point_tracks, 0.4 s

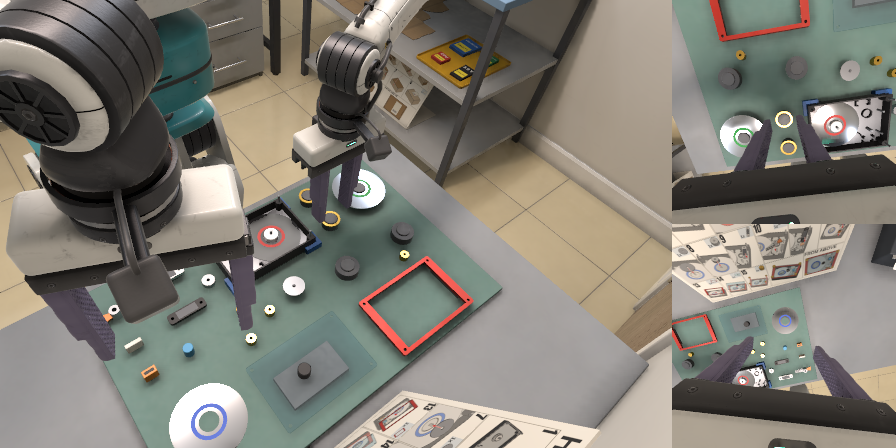R -139 89 411, -9 62 78, -96 17 -24, 105. L -6 -30 763, -8 62 78, -78 45 -44, 43. Base. Camera 634, 9 -62 -78
0: (144.2, 245.2, 0.318)
1: (247.6, 310.3, 0.426)
2: (98.4, 342.0, 0.396)
10: (337.4, 149.5, 0.669)
11: (315.4, 213.2, 0.749)
12: (346.1, 196.3, 0.777)
base: (0.000, 0.000, 0.000)

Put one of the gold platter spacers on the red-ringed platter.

0: (144.3, 245.4, 0.318)
1: (247.6, 310.4, 0.427)
2: (98.5, 342.1, 0.397)
10: (336.3, 160.8, 0.686)
11: (314.9, 221.9, 0.766)
12: (345.0, 205.1, 0.793)
